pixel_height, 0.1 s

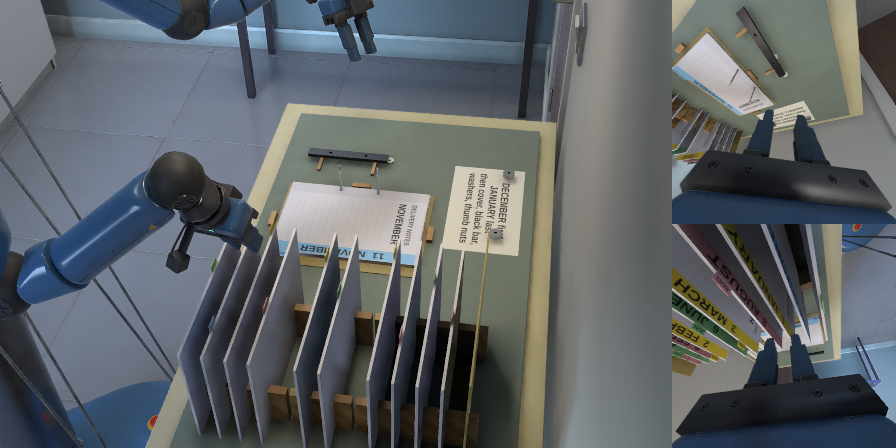R -192 939 987, 27 88 39, -91 9 41, 22. L -3 970 1556, 29 88 -37, 78 0 62, 30. Base. Camera 1214, -4 68 73, 100 6 0

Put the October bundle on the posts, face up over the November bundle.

R231250266495484497500 L361050244 B500500500
